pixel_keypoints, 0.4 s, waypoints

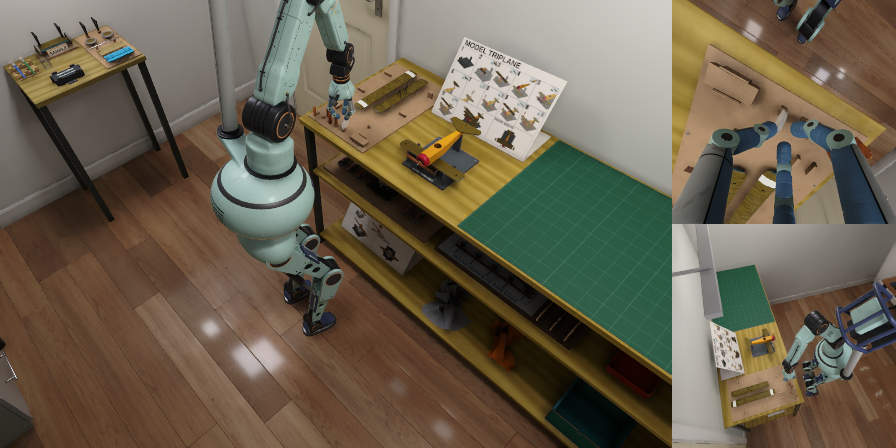R 25 -404 1813, 4 64 77, -68 -55 49, 19, tips 0 -18 147, 15 9 146, -15 9 147. Base. Camera 2016, -4 -64 -77

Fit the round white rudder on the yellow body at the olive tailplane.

R506307515510351513502342516t500500500i501501500m500500500 B500500500
